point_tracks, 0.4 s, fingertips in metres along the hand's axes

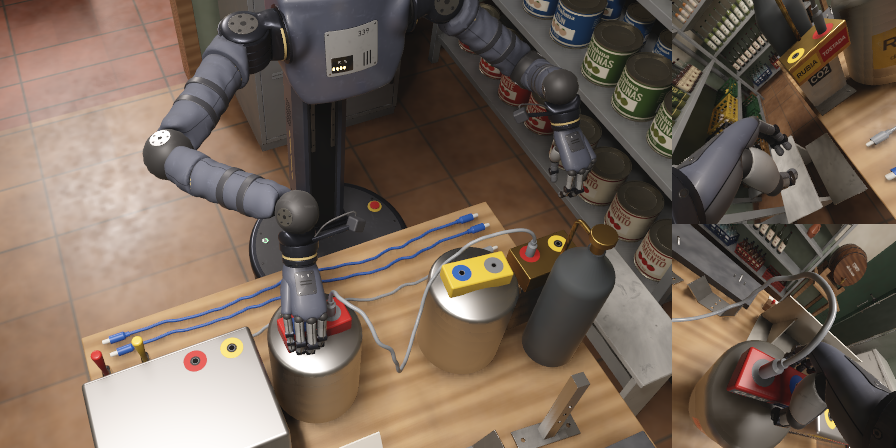R -48 180 1275, -11 62 78, 23 78 -58, 63, tips 7 8 123, 22 85 126, 5 88 126, -12 93 121, -26 91 108. L 495 -87 1585, 1 60 80, -39 -74 55, 28, tips 15 -25 124, 24 -68 125, 6 -68 126, -10 -40 66, -22 -39 59. Base. Camera 2165, 1 -60 -80
0: (314.2, 287.6, 1.182)
1: (303.3, 304.8, 1.300)
2: (313.0, 345.1, 1.251)
3 thumb: (0.007, 0.008, 0.123)
4 index: (0.022, 0.085, 0.126)
5 middle: (0.005, 0.088, 0.126)
6 ring: (-0.012, 0.093, 0.121)
7 little: (-0.026, 0.091, 0.108)
10: (572.6, 146.7, 1.488)
11: (552.9, 176.1, 1.598)
12: (565.1, 191.4, 1.571)
13 thumb: (0.015, -0.025, 0.124)
14 index: (0.024, -0.068, 0.125)
15 middle: (0.006, -0.068, 0.126)
16 ring: (-0.010, -0.040, 0.066)
17 little: (-0.022, -0.039, 0.059)
base: (0.000, 0.000, 0.000)

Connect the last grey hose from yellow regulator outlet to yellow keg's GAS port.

0: (311.5, 278.0, 1.163)
1: (299.9, 293.6, 1.284)
2: (311.4, 340.0, 1.229)
3 thumb: (0.015, 0.002, 0.125)
4 index: (0.021, 0.092, 0.126)
5 middle: (0.004, 0.092, 0.125)
6 ring: (-0.012, 0.096, 0.121)
7 little: (-0.028, 0.094, 0.108)
10: (572.7, 146.7, 1.488)
11: (552.9, 176.0, 1.598)
12: (565.2, 191.5, 1.571)
13 thumb: (0.015, -0.026, 0.124)
14 index: (0.024, -0.069, 0.126)
16 ring: (-0.010, -0.040, 0.067)
17 little: (-0.021, -0.040, 0.059)
